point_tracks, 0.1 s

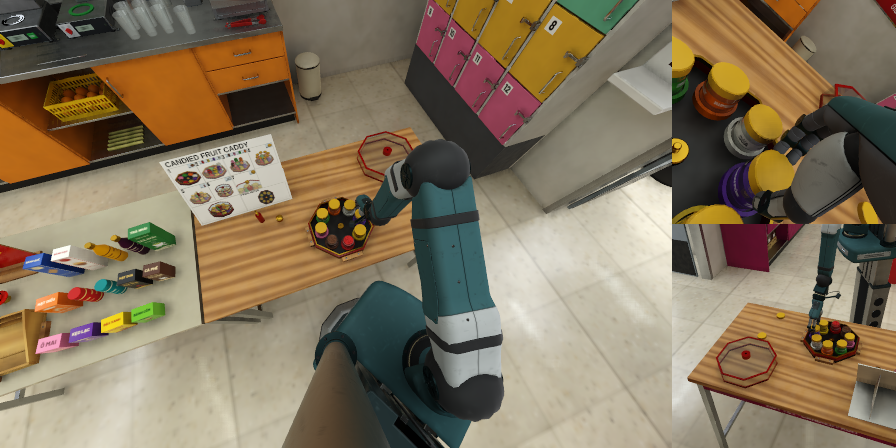R 104 -47 943, 0 41 91, -18 -90 40, 41, tips 15 19 124, 21 75 125, 4 75 125. Base. Head 40 66. Camera 927, 0 -41 -91
0: (363.0, 197.3, 0.833)
1: (361.4, 218.4, 0.930)
2: (358.2, 205.5, 0.955)
3: (0.015, 0.019, 0.124)
4: (0.021, 0.075, 0.125)
5: (0.004, 0.075, 0.125)
base: (0.000, 0.000, 0.000)
head: (0.699, 1.150)

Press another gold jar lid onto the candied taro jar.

0: (362.7, 198.7, 0.842)
1: (360.7, 217.9, 0.942)
2: (358.3, 208.1, 0.961)
3: (0.017, 0.045, 0.118)
4: (0.021, 0.057, 0.121)
5: (0.005, 0.065, 0.123)
